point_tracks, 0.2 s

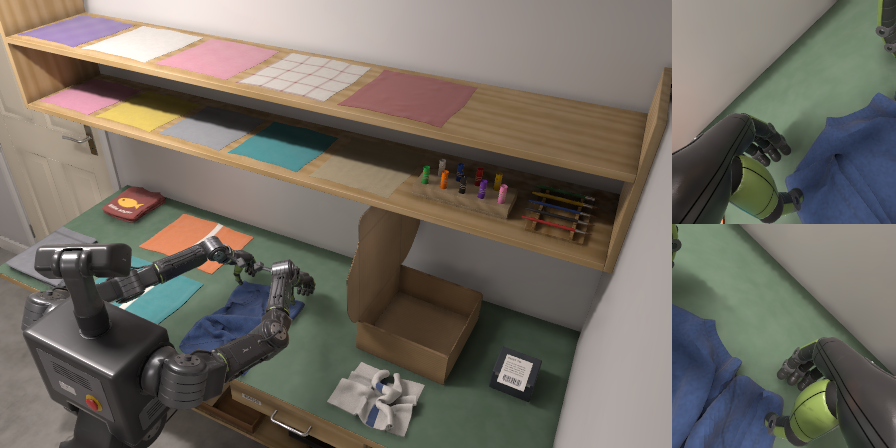R -135 249 1965, 0 82 57, 39 -52 76, 41, tips 15 19 124, 21 75 126, 4 75 125, -13 75 122, -28 77 110. L -320 191 2042, 3 81 59, -59 49 -64, 41, tips 15 -19 124, 21 -75 125, 4 -75 125, -12 -76 122, -28 -77 109. Base. Camera 1384, 0 -82 -58
0: (294.3, 268.2, 1.897)
1: (291.8, 301.0, 1.942)
2: (299.6, 290.0, 1.988)
3: (0.015, 0.019, 0.124)
4: (0.021, 0.075, 0.126)
5: (0.004, 0.075, 0.125)
6: (-0.013, 0.075, 0.122)
7: (-0.028, 0.077, 0.110)
10: (241.1, 250.3, 1.971)
11: (239.5, 281.2, 2.022)
12: (251.2, 271.7, 2.061)
13: (0.015, -0.019, 0.124)
14: (0.021, -0.075, 0.125)
15: (0.004, -0.075, 0.125)
16: (-0.012, -0.076, 0.122)
17: (-0.028, -0.077, 0.109)
base: (0.000, 0.000, 0.000)

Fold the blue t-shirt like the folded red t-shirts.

0: (293.8, 272.4, 1.906)
1: (291.3, 305.0, 1.951)
2: (299.2, 293.9, 1.997)
4: (0.021, 0.074, 0.126)
10: (241.3, 254.7, 1.978)
11: (239.8, 285.4, 2.030)
12: (251.5, 275.9, 2.069)
14: (0.021, -0.074, 0.125)
15: (0.004, -0.074, 0.125)
